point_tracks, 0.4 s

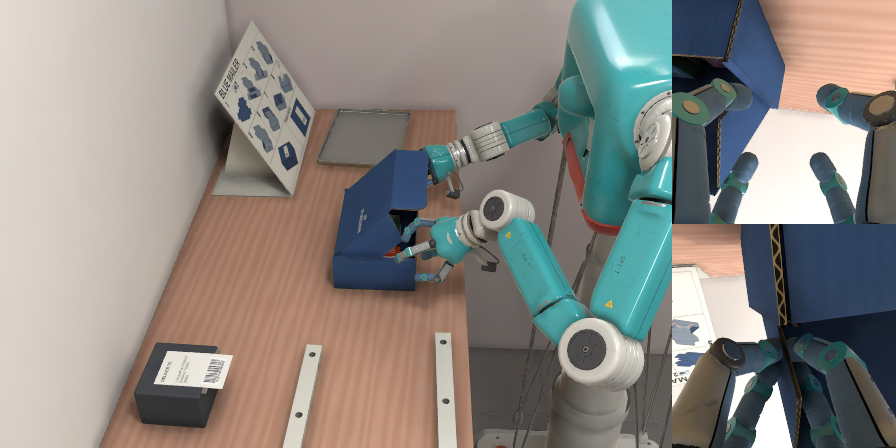R 127 -94 1736, -93 37 6, -15 -22 -96, 3, tips 0 -8 122, 8 0 123, 0 8 123, -10 0 123. L 142 60 1485, -65 36 66, 29 93 -22, 60, tips 0 37 124, 36 0 124, 0 -37 123, -37 0 123. Base. Camera 1928, -4 -82 -58
0: (447.1, 157.6, 1.728)
1: (394.9, 180.4, 1.747)
2: (394.0, 177.5, 1.725)
3: (0.000, -0.008, 0.122)
4: (0.008, 0.000, 0.123)
5: (0.000, 0.008, 0.123)
6: (-0.010, 0.000, 0.123)
10: (463.0, 232.6, 1.405)
11: (419.9, 276.7, 1.476)
12: (406.2, 235.2, 1.494)
13: (0.000, 0.037, 0.124)
14: (0.036, 0.000, 0.124)
15: (0.000, -0.037, 0.123)
16: (-0.037, 0.000, 0.123)
base: (0.000, 0.000, 0.000)

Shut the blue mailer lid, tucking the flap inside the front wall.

0: (446.7, 158.3, 1.729)
1: (394.7, 181.3, 1.747)
2: (393.8, 178.8, 1.727)
3: (0.000, -0.001, 0.118)
4: (-0.009, 0.003, 0.111)
5: (-0.001, -0.010, 0.112)
6: (0.006, 0.003, 0.114)
10: (435.6, 195.4, 1.374)
11: (410.9, 253.8, 1.442)
12: (387.4, 217.7, 1.469)
14: (0.037, 0.000, 0.124)
